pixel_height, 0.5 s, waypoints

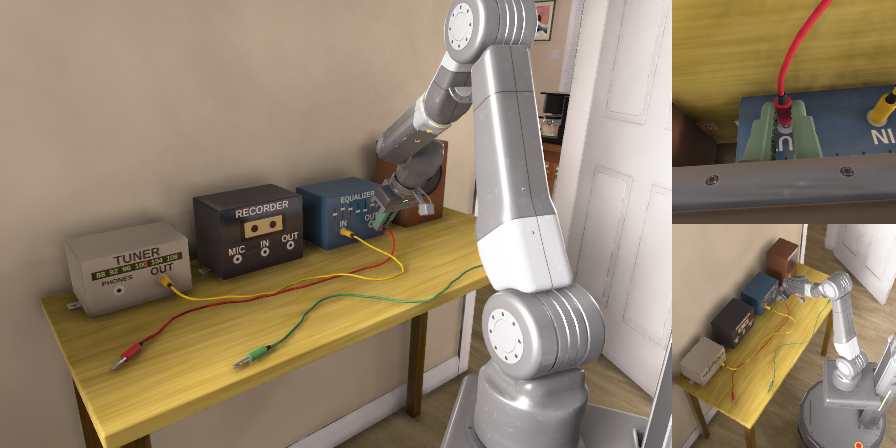R 112 396 1143, -33 84 42, -79 0 -62, 12. Camera 446, 0 33 94, 100 -1 0

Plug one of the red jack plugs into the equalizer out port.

R372219052501500501488
